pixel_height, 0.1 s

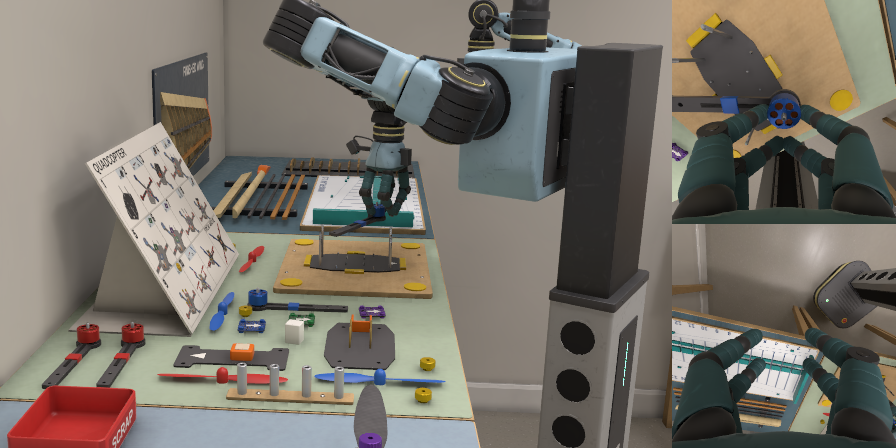R 330 255 1993, 0 100 0, 19 0 -98, 42, tips 19 -29 131, 19 29 131, -19 29 131, -19 -29 131. L 104 399 1632, -1 100 0, 58 1 82, 25, tips 19 21 131, 19 -21 131, -19 -6 127, -19 5 127. Base. Camera 509, 1 26 97, 100 -2 0

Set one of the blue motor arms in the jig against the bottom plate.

R476111254500500500501t500499501i500500500m500500500r500500500 L409215083500513500485t500484495i500526489m500509494r500490495 B500500500
